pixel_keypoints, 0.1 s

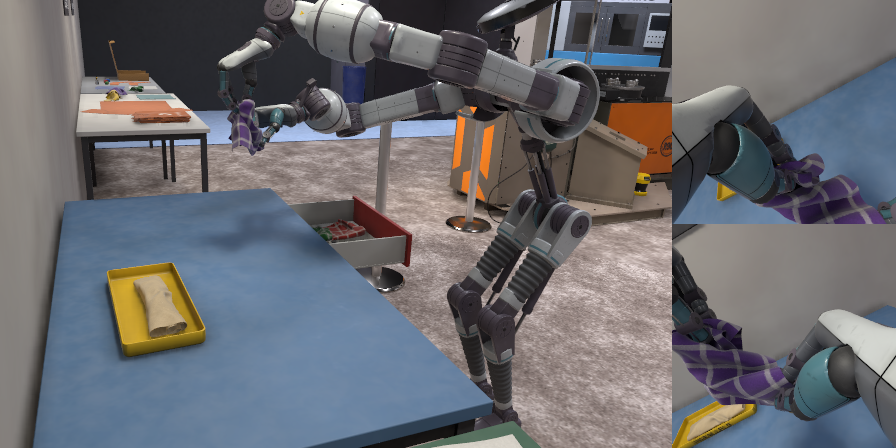R -213 -232 1585, -14 75 -65, -99 -14 4, 0, tips 19 50 154, 31 62 155, 5 62 155. L -250 -302 1464, -4 94 33, 88 -12 46, 0, tips 18 -44 154, 30 -62 155, 5 -64 154. Base. Camera 1433, 4 -94 -33

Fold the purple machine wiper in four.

R430319501426365508419364506t507533485i497478489m502489494 L402252497406325498399325498t507464485i498522489m501510495 B500500500
